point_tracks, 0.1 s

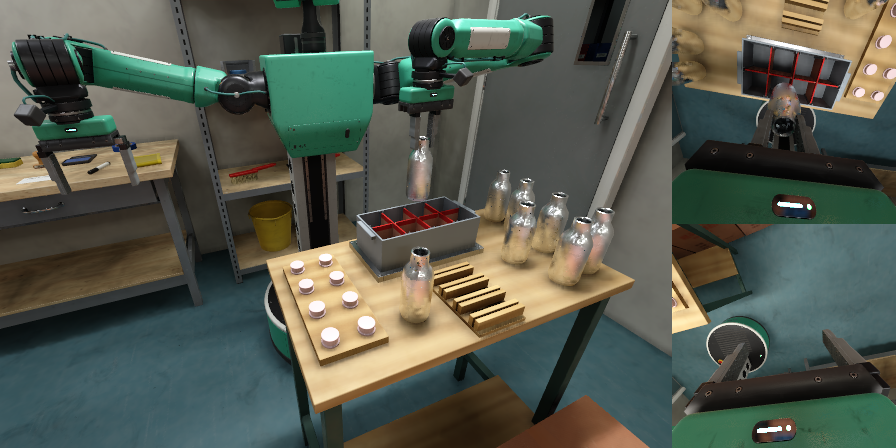R -461 -80 621, 4 88 48, -96 17 -23, 110. L 200 -188 738, 4 88 48, -93 21 -30, 32. Base. Camera 466, -4 -88 -48
0: (72.5, 118.6, 0.564)
1: (135.8, 177.6, 0.636)
2: (60.6, 186.8, 0.606)
10: (426.3, 85.9, 0.681)
11: (411.6, 143.3, 0.731)
12: (430.7, 140.4, 0.746)
base: (0.000, 0.000, 0.000)

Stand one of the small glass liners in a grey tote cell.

10: (405.5, 87.5, 0.665)
11: (397.9, 145.2, 0.719)
12: (405.6, 144.1, 0.725)
